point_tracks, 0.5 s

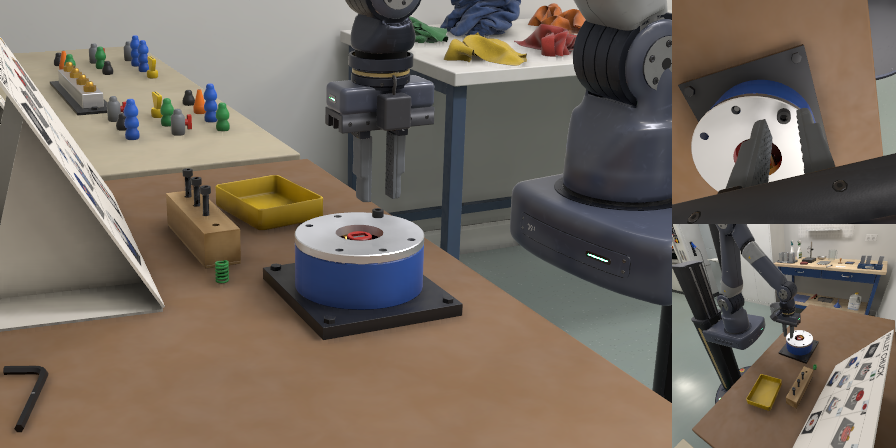R 48 -40 1225, -1 94 33, 92 -12 37, 25. Base. Camera 1329, 0 -95 -33
0: (379.5, 81.3, 1.186)
1: (359.2, 189.3, 1.217)
2: (395.5, 184.9, 1.233)
base: (0.000, 0.000, 0.000)

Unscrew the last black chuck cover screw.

0: (379.0, 99.5, 1.192)
1: (361.1, 206.5, 1.223)
2: (393.2, 202.3, 1.238)
